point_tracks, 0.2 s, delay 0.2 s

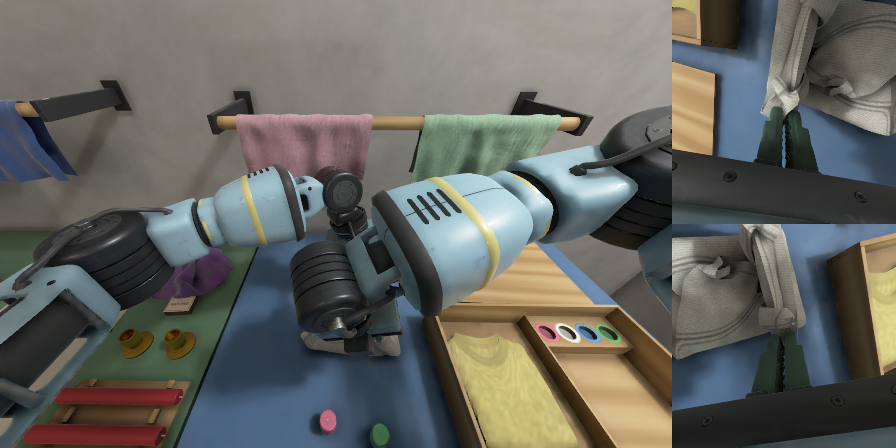R 64 185 382, 35 58 73, 94 -23 -27, 4. L 72 107 484, 34 80 49, -93 23 27, 5. Base. Head 0 38. Camera 482, 0 -79 -61
0: (351.2, 310.7, 0.294)
1: (365.5, 332.4, 0.385)
2: (379.3, 331.0, 0.379)
10: (351.3, 228.7, 0.425)
11: (362.6, 273.6, 0.487)
12: (374.1, 271.5, 0.480)
base: (0.000, 0.000, 0.000)
head: (0.001, 0.661)

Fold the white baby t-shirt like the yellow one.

0: (315.9, 318.1, 0.317)
1: (341.5, 336.6, 0.406)
2: (351.9, 335.5, 0.400)
10: (327.3, 238.3, 0.448)
11: (343.1, 279.9, 0.509)
12: (354.3, 277.7, 0.501)
head: (0.001, 0.663)
